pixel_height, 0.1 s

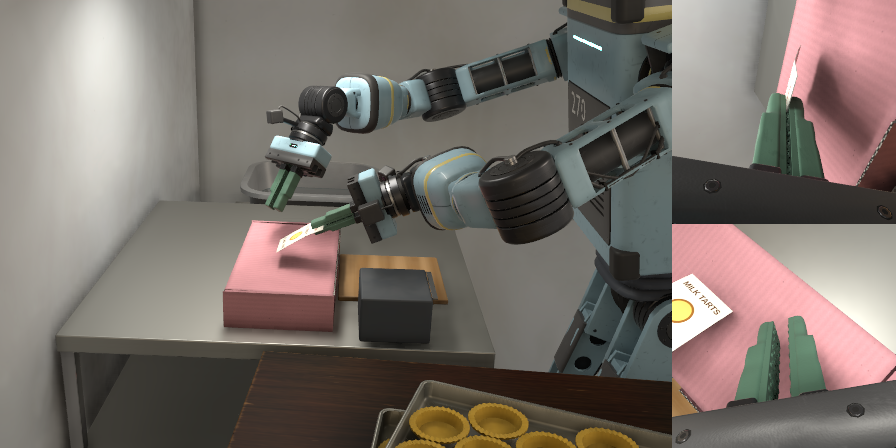R -95 449 1309, -38 78 -50, -77 3 64, 9. L -14 453 1209, -91 41 4, 41 91 -3, 0. Base. Camera 580, 1 35 94, 100 -3 0

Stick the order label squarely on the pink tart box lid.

R277204129498490503501 L311225124500500500504 B500500500
